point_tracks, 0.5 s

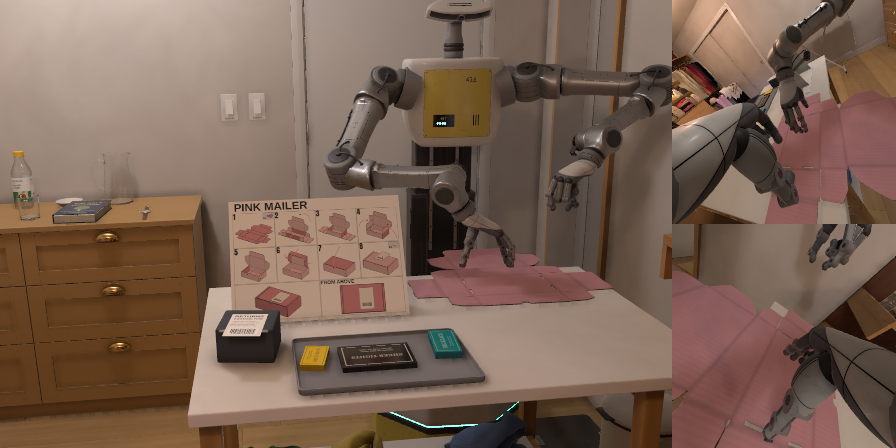R 402 101 1884, 2 97 26, 100 -3 3, 104, tips 9 -10 133, 25 113 135, 7 113 136, -11 114 131. L 616 -39 1919, -14 97 18, 82 1 58, 30, tips 15 -19 122, 16 -83 123, 7 -47 80, -11 -44 71. Base. Camera 633, -2 -97 -25
0: (485.6, 217.3, 1.853)
1: (461.2, 261.1, 1.882)
2: (506.7, 259.8, 1.886)
3: (0.009, -0.010, 0.133)
4: (0.025, 0.113, 0.135)
5: (0.007, 0.113, 0.136)
6: (-0.011, 0.114, 0.131)
10: (567.9, 165.6, 1.897)
11: (564.6, 208.9, 1.934)
12: (553.3, 208.5, 1.905)
13: (0.015, -0.019, 0.122)
14: (0.016, -0.083, 0.123)
15: (0.007, -0.047, 0.080)
16: (-0.011, -0.044, 0.071)
base: (0.000, 0.000, 0.000)

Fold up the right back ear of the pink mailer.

0: (490.2, 236.0, 1.868)
1: (466.2, 279.6, 1.893)
2: (510.8, 277.6, 1.902)
6: (-0.012, 0.115, 0.131)
10: (567.8, 182.7, 1.946)
11: (563.4, 225.0, 1.979)
12: (548.5, 222.6, 1.964)
13: (0.014, -0.019, 0.122)
